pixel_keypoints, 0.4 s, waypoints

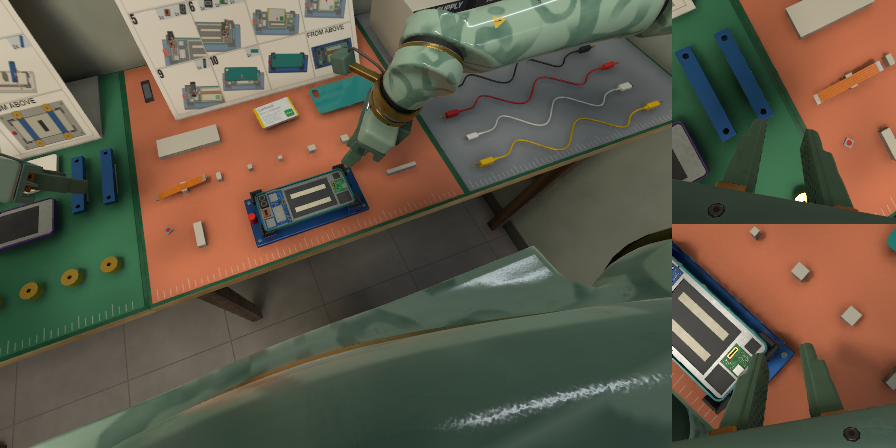R 27 -126 512, -37 28 88, 26 -88 39, 27. L -392 -61 429, 14 1 99, 94 30 -13, 30. Base. Camera 480, 0 -41 -91

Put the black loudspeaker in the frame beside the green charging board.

R553315512513384528533358522 B500500500
